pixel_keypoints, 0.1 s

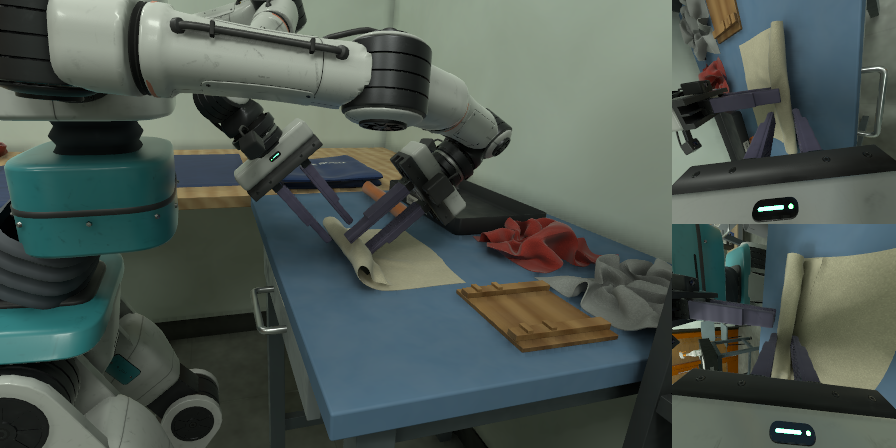R 38 29 688, -76 66 1, 60 69 40, 26. L -3 2 710, 60 70 40, -76 65 0, 34. Base. Camera 1087, 3 -95 -31

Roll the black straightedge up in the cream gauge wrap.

R581452500516515503529538498 L452421497487519497512487497 B500500500
